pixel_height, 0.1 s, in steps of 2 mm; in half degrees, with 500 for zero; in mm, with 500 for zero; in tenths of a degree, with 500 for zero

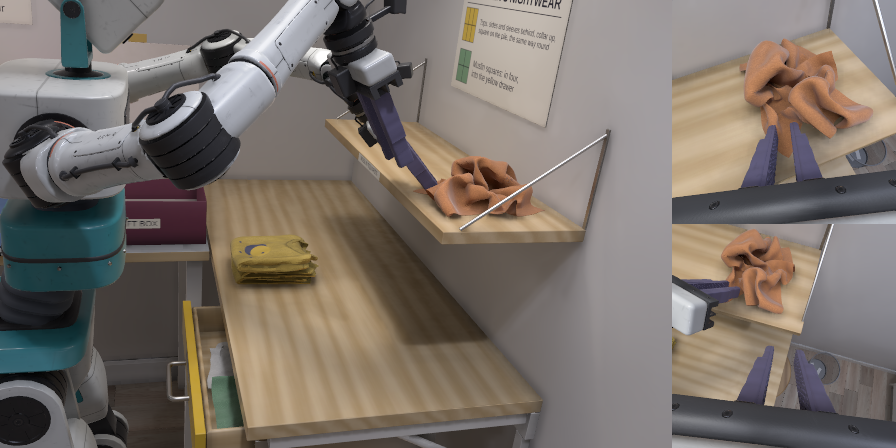R 115 246 949, 46 86 19, 38 0 -92, 30. L 203 346 1137, 68 73 1, 1 0 -100, 19. Base. Camera 1504, 3 36 93, 100 -9 0

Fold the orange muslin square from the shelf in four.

R397153628 L428185577500500501499 B500500500
